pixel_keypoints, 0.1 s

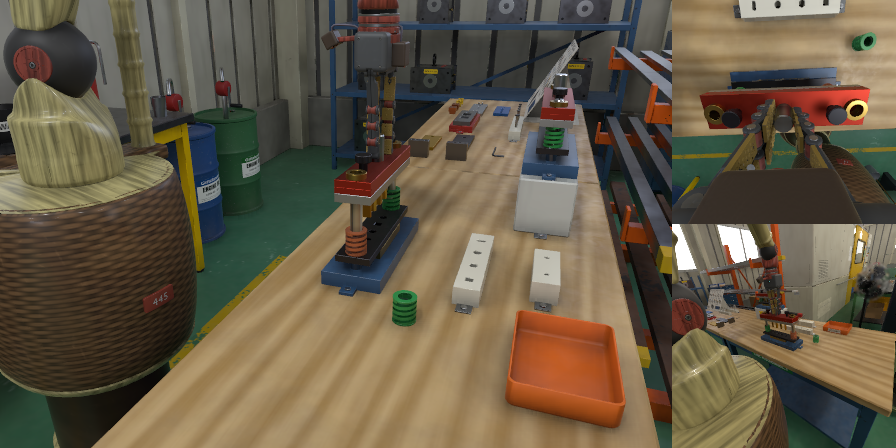R 68 -134 891, 1 92 39, -35 37 -86, 23. Base. Camera 430, -1 -92 -39

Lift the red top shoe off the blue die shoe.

R542250491543359486538365498 B500500500
